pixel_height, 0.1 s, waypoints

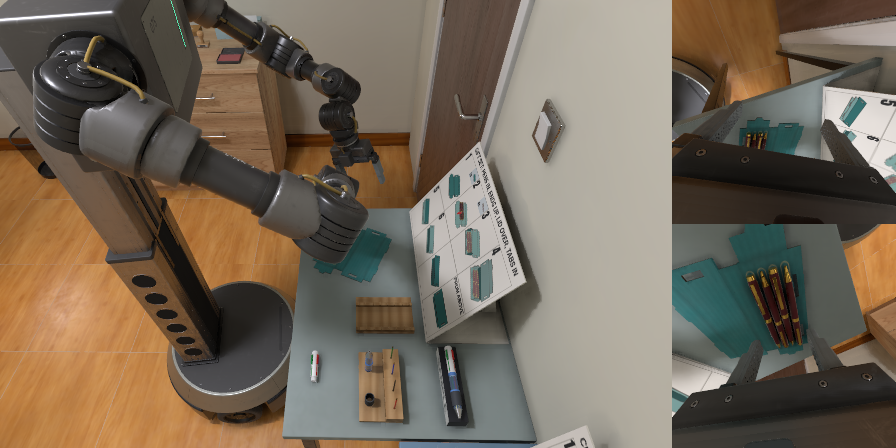R -22 867 732, 15 94 31, -90 -1 45, 62. L 51 813 879, 34 93 -17, 83 -37 -41, 110. Camera 923, -3 75 66, 100 3 0

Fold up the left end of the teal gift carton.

R338233043499500500500 L359193073500501500460
